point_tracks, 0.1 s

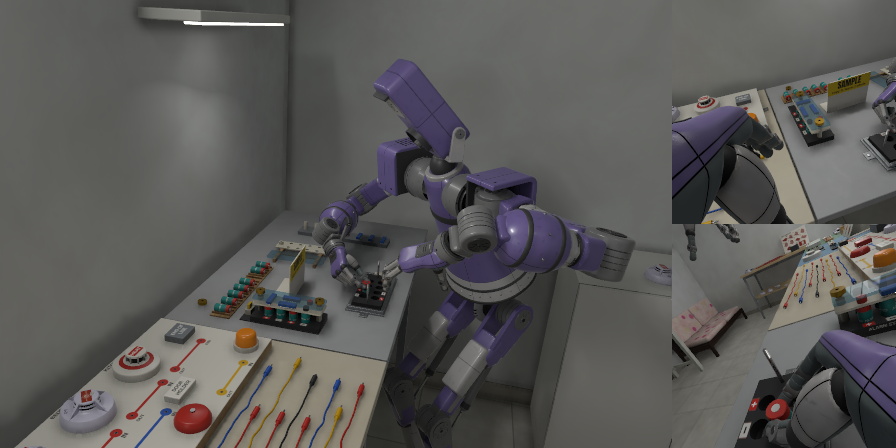R 83 172 1614, 75 66 -9, -38 31 -87, 8, tips 16 31 124, 15 63 126, 6 45 63, -10 43 56. L 172 125 1191, 5 71 70, 97 13 -21, 96, tips 15 12 123, 21 -106 124, 4 -106 125, -13 -107 122. Base. Camera 1582, 5 -94 -35
0: (332.8, 255.1, 1.625)
1: (365.3, 280.6, 1.626)
2: (362.1, 284.4, 1.602)
3: (0.016, 0.031, 0.124)
4: (0.015, 0.063, 0.126)
5: (0.006, 0.045, 0.063)
6: (-0.010, 0.043, 0.056)
10: (418.2, 242.8, 1.107)
11: (442.7, 285.5, 1.179)
12: (388.6, 277.1, 1.204)
13: (0.015, 0.012, 0.123)
14: (0.021, -0.106, 0.124)
15: (0.004, -0.106, 0.125)
16: (-0.013, -0.107, 0.122)
base: (0.000, 0.000, 0.000)

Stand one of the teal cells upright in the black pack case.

0: (332.8, 255.3, 1.626)
1: (364.8, 281.4, 1.623)
2: (362.5, 284.1, 1.606)
3: (0.016, 0.035, 0.123)
4: (0.016, 0.059, 0.125)
10: (418.3, 242.7, 1.107)
11: (442.8, 285.4, 1.179)
12: (388.7, 277.0, 1.203)
